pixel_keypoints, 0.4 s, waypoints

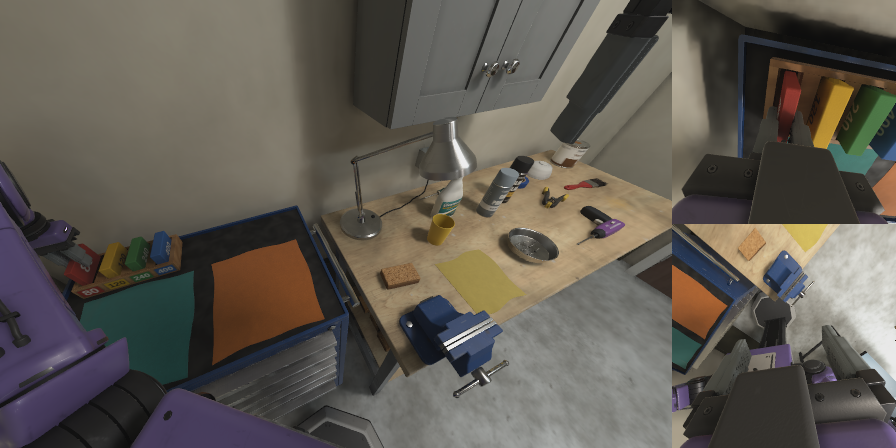R 262 -80 193, 0 71 71, 97 18 -18, 94. L -667 99 580, -2 67 74, 92 -27 27, 19. Base. Head 15 45. Camera 1524, 0 -71 -71

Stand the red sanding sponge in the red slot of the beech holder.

R926080500 L210517548258559531244564536 B500500500 E499500
